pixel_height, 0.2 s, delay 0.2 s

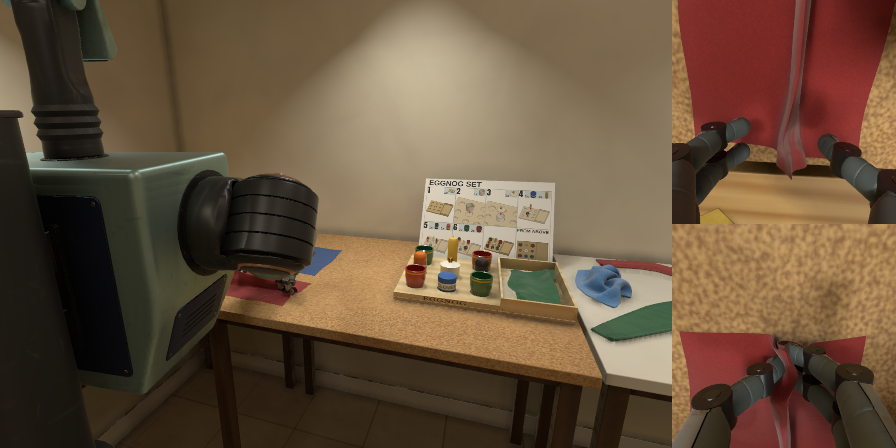R -149 490 1042, -4 100 0, -37 -1 -93, 0, tips 0 -6 147, 12 6 148, -12 6 148. L -324 470 1120, 1 100 2, -35 2 -94, 56, tips 0 37 145, 12 -36 147, -12 -36 146. Base. Camera 510, -1 28 96, 100 2 0

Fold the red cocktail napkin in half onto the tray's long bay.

R288287019t500513494i500489496m500490495 L234272038500500500501t500500500i500500500m500500500 B500500500
